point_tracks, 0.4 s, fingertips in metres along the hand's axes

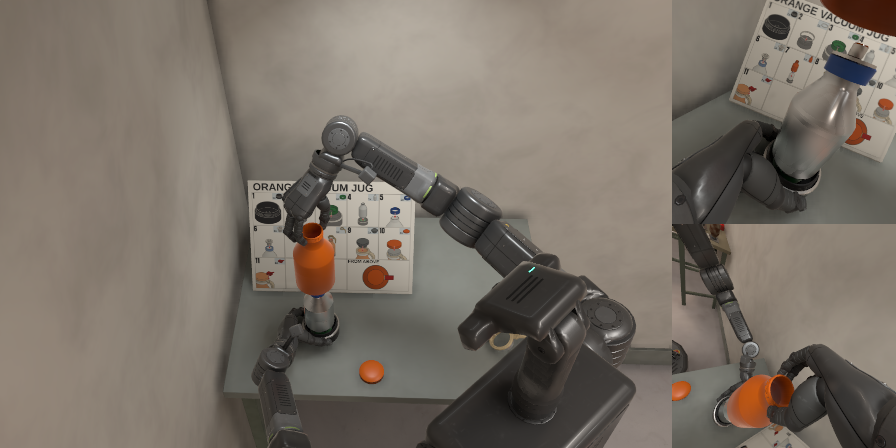R -54 18 1381, 4 67 74, -76 50 -41, 40, tips 16 15 125, 23 71 125, 6 70 125, -10 43 56, -22 42 51. L -46 258 1644, 73 9 68, 48 64 -60, 85, tips 15 2 125, 23 -99 125, 6 -98 125, -10 -43 56, -22 -42 51. Base. Camera 1418, -4 -67 -74
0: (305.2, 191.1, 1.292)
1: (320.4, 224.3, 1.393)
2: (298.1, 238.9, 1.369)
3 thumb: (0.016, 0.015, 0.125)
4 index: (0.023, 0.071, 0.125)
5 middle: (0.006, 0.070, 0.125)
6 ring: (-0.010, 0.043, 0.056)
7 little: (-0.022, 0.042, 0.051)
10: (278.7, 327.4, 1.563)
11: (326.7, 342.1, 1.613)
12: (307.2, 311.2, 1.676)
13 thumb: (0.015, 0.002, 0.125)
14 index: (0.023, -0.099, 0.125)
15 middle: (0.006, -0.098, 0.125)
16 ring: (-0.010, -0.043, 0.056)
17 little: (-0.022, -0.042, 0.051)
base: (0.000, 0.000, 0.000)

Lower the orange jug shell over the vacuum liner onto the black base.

0: (305.1, 205.0, 1.327)
1: (318.3, 238.8, 1.423)
2: (301.9, 249.8, 1.405)
3 thumb: (0.018, 0.046, 0.117)
4 index: (0.021, 0.055, 0.121)
5 middle: (0.006, 0.056, 0.120)
6 ring: (-0.011, 0.042, 0.056)
10: (278.7, 327.4, 1.563)
11: (325.3, 339.9, 1.617)
12: (308.6, 313.3, 1.671)
13 thumb: (0.016, -0.028, 0.124)
14 index: (0.021, -0.085, 0.127)
15 middle: (0.006, -0.081, 0.124)
17 little: (-0.021, -0.042, 0.051)
